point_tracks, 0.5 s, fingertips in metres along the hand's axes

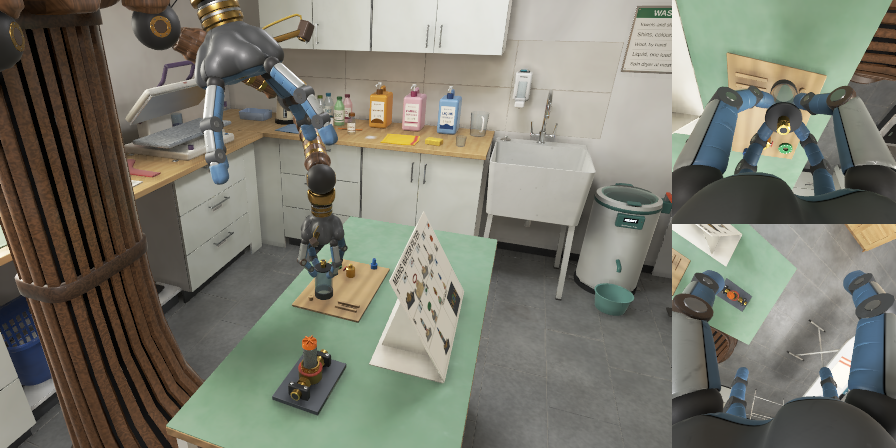R -100 -113 700, 31 91 27, -50 40 -77, 195, tips 0 -110 179, 109 0 179, 0 109 179, -109 0 179. L -38 133 1381, 1 90 43, -82 25 -51, 48, tips 0 32 178, 33 0 178, 1 -35 178, -34 0 178. Base. Camera 847, 0 -90 -43
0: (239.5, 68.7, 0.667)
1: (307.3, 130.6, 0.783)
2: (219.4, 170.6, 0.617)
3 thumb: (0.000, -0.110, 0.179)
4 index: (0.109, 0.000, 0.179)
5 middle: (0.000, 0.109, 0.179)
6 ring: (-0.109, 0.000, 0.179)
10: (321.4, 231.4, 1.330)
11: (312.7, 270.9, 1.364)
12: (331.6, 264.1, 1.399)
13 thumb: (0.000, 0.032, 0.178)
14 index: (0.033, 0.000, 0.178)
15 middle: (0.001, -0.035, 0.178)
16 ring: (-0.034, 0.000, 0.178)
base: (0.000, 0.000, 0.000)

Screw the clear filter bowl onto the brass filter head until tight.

0: (239.4, 68.6, 0.667)
1: (307.2, 130.5, 0.783)
2: (219.4, 170.5, 0.617)
10: (318.1, 216.0, 1.225)
11: (312.0, 259.1, 1.260)
12: (325.8, 252.3, 1.294)
13 thumb: (0.000, 0.019, 0.173)
14 index: (0.014, 0.000, 0.170)
15 middle: (0.000, -0.015, 0.170)
16 ring: (-0.013, 0.000, 0.169)
